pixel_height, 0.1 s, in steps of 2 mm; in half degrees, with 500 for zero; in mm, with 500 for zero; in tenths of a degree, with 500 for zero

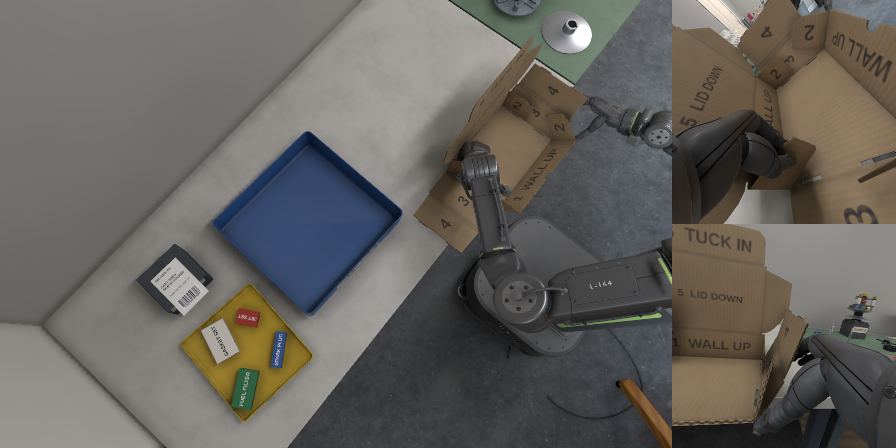R 602 1073 568, -67 74 -3, -41 -33 85, 81, tips 13 -11 103, 17 89 104, 4 90 105, -11 91 102, -24 87 86. L 348 1095 453, -8 100 3, -40 -1 -92, 0, tips 14 -34 103, 17 -44 106, 3 -41 103, -11 -39 102, -22 -39 92. Base. Camera 1986, 1 96 26, 100 -1 0

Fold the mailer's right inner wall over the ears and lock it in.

R566122457503496503500t500501500i501499500m500500500r500500500l500501500 L472167440503493506501t502475487i498520490m501504499r500501500l498499500 B500500500
